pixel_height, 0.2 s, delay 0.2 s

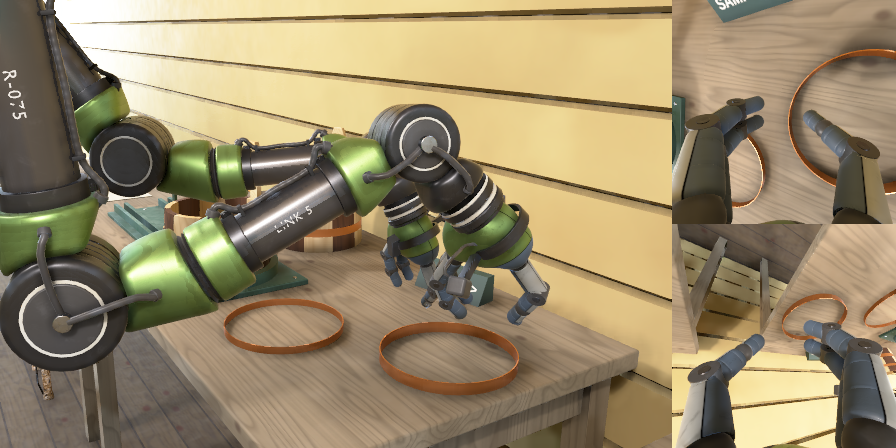R 173 303 730, 17 87 47, -90 -7 44, 43, tips 0 -31 145, 12 30 147, -12 30 147. L 125 392 1024, 10 87 47, 55 35 -76, 43, tips 0 30 145, 12 -30 147, -12 -30 146. Base. Camera 481, 0 27 96, 100 0 0

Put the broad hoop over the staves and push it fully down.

R481335109462434498501t500500500i500500500m500500500 L423280087456419488501t500501499i500500500m500500500 B500500500
